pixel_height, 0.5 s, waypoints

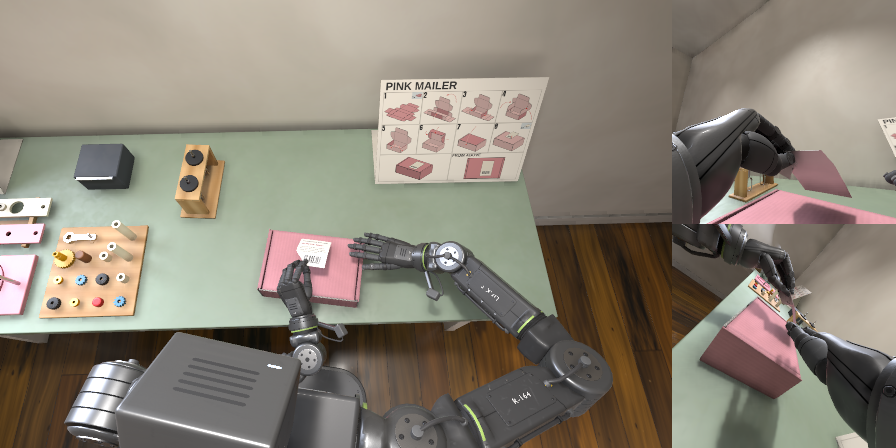R 108 947 293, -30 95 9, -91 -31 28, 25, tips 46 87 63, 23 120 81, 3 129 86, -15 121 82, -34 103 72. L -72 875 271, 14 33 93, 54 77 -35, 0, tips 13 -35 103, 18 -42 104, 4 -41 104, -10 -40 101, -24 -41 91. Base. Camera 1042, 0 92 39, 100 0 0

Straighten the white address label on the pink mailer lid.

R360261092500500500501t500500500i500500500m500499501r500501499l500499500 L304266143500498500500t503493498i499509496m500502499r500500500l500500500 B500500500
